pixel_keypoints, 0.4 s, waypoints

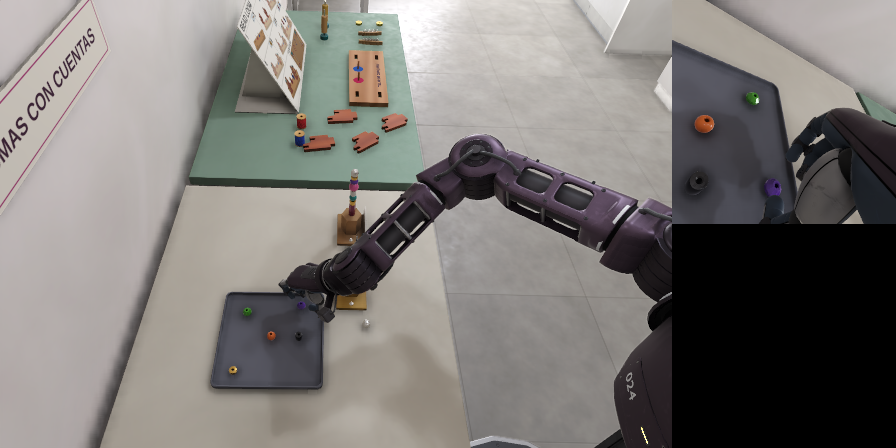R -67 157 922, -8 67 74, -84 -44 32, 21, tips 13 16 90, 14 62 91, 6 37 62, -8 34 55, -18 33 50. Base. Camera 832, 3 -67 -74

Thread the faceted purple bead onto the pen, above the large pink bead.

R467574510476633511457615513i500500500m500500500l500500499 B500500500
